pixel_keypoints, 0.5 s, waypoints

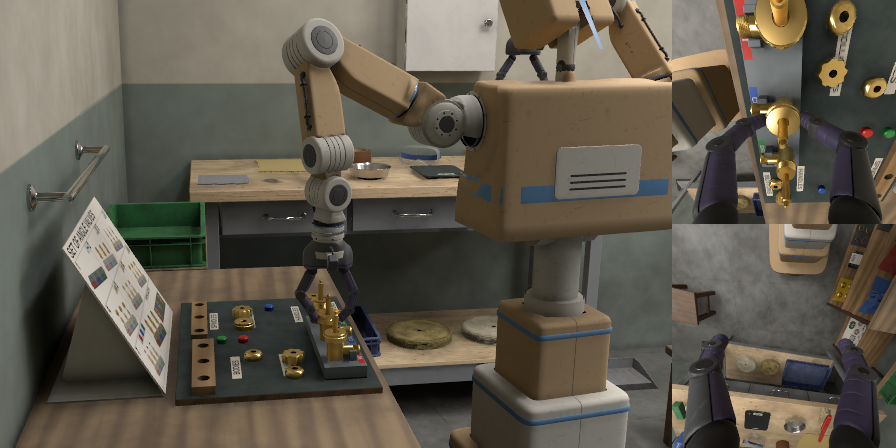R 467 -329 2095, 0 97 23, -95 6 -29, 126, tips 0 -74 146, 0 74 147. L -16 171 1562, -1 97 23, -99 3 -16, 34, tips 0 25 145, 0 -26 146. Base. Camera 609, 1 -97 -23

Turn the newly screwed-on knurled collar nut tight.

R685232500708304500657305500 L491543500481634505501637494t500473489i500539482 B500500500
